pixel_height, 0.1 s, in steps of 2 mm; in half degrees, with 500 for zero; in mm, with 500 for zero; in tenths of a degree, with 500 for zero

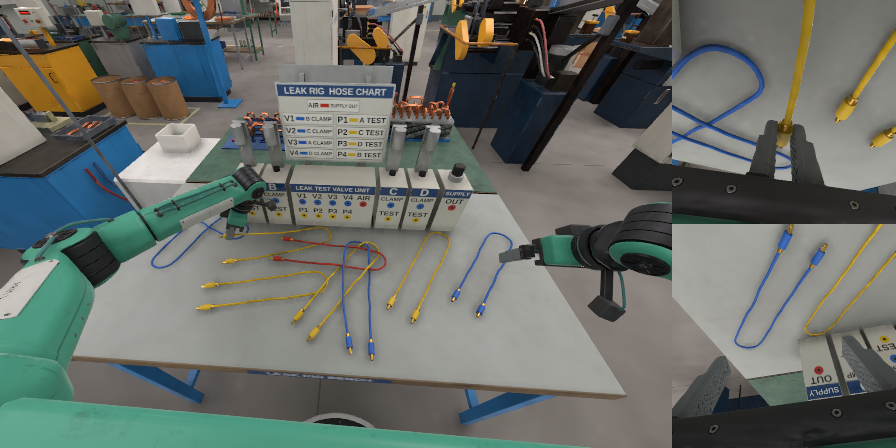R 411 413 306, 4 87 50, -100 0 7, 110. L -340 581 531, -49 87 -10, 20 0 -98, 14. Base. Camera 1461, 0 71 70, 100 0 0

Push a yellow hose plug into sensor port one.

R534258524 L237231441500526500486 B500500500
